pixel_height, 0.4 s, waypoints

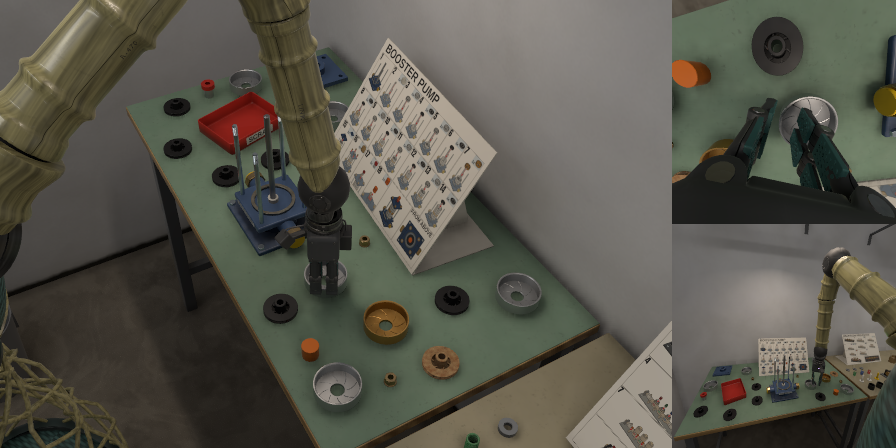R -19 1055 892, -1 100 0, 3 1 100, 30. Base. Camera 1112, 0 71 70, 100 0 0

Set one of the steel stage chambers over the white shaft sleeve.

R324285034500500500500 B500500500
